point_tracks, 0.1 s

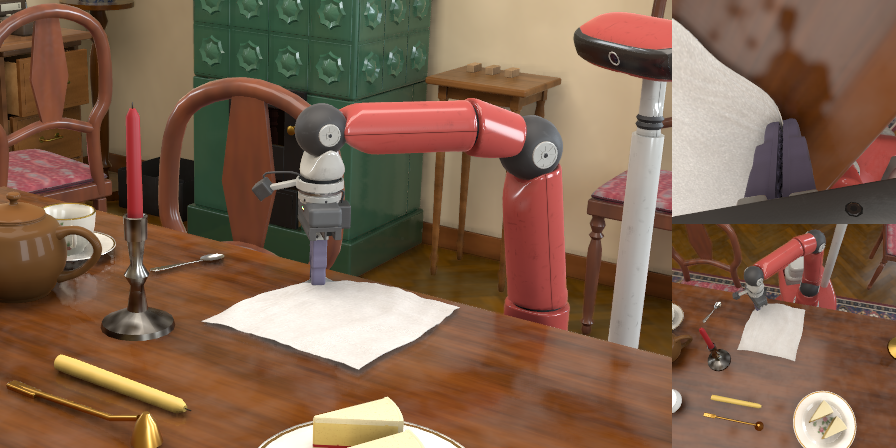R -28 78 1682, -3 95 30, -18 -30 94, 2. Camera 607, 3 -95 -31
0: (318.6, 197.8, 1.646)
1: (317.9, 277.1, 1.672)
2: (315.5, 272.3, 1.692)

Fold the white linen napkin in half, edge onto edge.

0: (318.6, 198.2, 1.645)
1: (317.9, 277.3, 1.671)
2: (315.6, 272.8, 1.690)
